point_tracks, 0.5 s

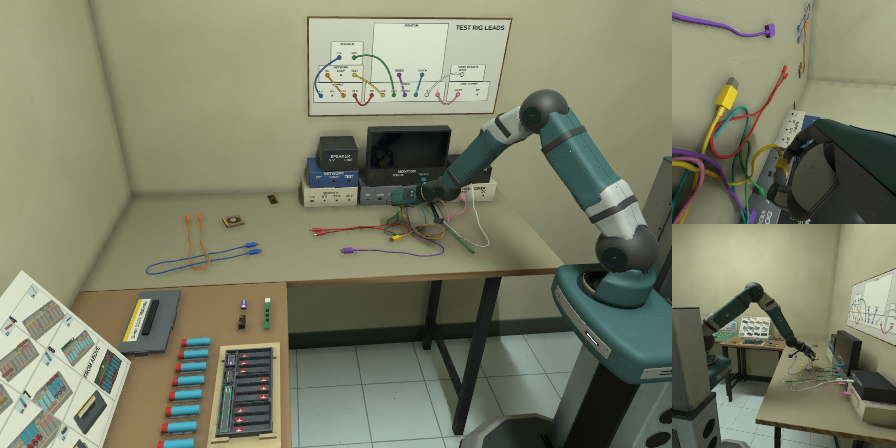R 213 -64 1556, 6 16 99, -99 -10 8, 4, tips 18 33 107, 19 58 108, 6 45 63. Base. Camera 1633, 2 -86 -51
0: (403.3, 195.3, 1.438)
1: (403.8, 203.7, 1.555)
2: (396.6, 203.0, 1.557)
3: (0.018, 0.033, 0.107)
4: (0.019, 0.058, 0.108)
5: (0.006, 0.045, 0.063)
base: (0.000, 0.000, 0.000)

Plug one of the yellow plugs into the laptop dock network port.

0: (403.1, 195.3, 1.438)
1: (403.1, 203.7, 1.556)
2: (397.0, 203.1, 1.557)
3: (0.021, 0.051, 0.097)
4: (0.022, 0.042, 0.098)
base: (-0.088, 0.000, 0.002)
